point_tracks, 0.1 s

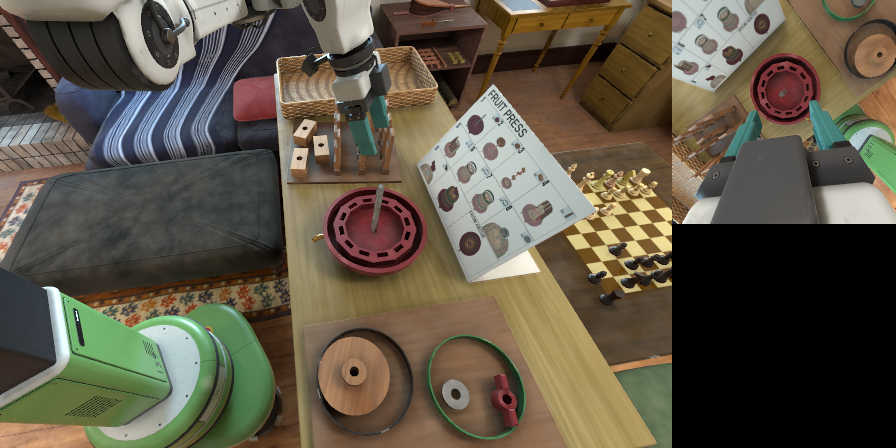R 69 -163 548, 33 63 70, -36 77 -53, 70. Base. Camera 705, -1 -57 -82
0: (354.5, 67.5, 0.464)
1: (380.3, 118.7, 0.572)
2: (365.5, 149.2, 0.524)
base: (0.000, 0.000, 0.000)

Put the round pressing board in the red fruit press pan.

0: (363.7, 98.8, 0.458)
1: (394.6, 148.7, 0.555)
2: (372.1, 179.8, 0.511)
